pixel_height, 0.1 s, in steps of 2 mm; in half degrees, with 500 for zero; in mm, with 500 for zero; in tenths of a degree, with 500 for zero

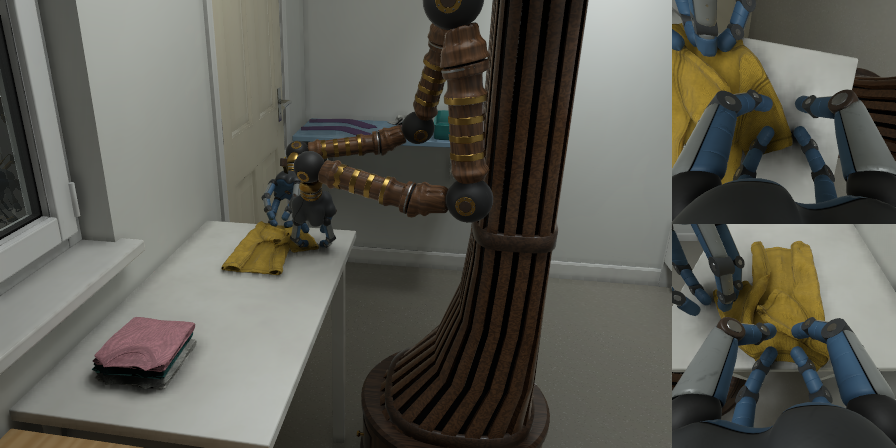R -180 689 1713, -16 53 -83, -62 60 51, 36, tips 0 -29 179, 29 0 178, 2 27 178, -27 -2 178. L -68 691 1593, 1 88 47, 72 -33 61, 52, tips 0 36 179, 36 0 179, 1 -35 178, -36 0 179. Base. Camera 1521, 0 38 92, 100 1 0

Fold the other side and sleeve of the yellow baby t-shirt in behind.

R279219415500500500505t500499500i500500500m496505502r495504502 L313234414500500500502m499498501r500500500 B500500500
